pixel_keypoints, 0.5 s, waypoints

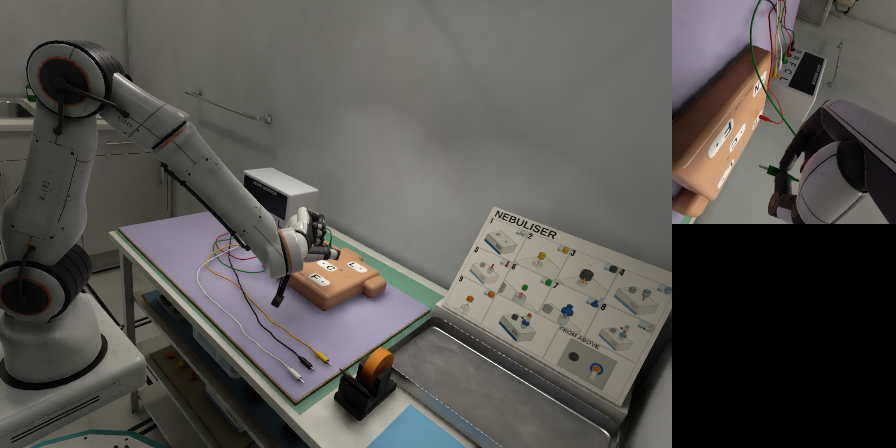R -14 62 1007, 69 17 70, -60 -41 69, 0, tips 24 52 155, 26 78 157, 9 62 95, -14 59 85, -31 57 77. Base. Camera 1424, 16 -90 -39

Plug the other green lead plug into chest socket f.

R456549519494560515488551520t501508497i502492496m500502495r500501496l500502496 B500500500
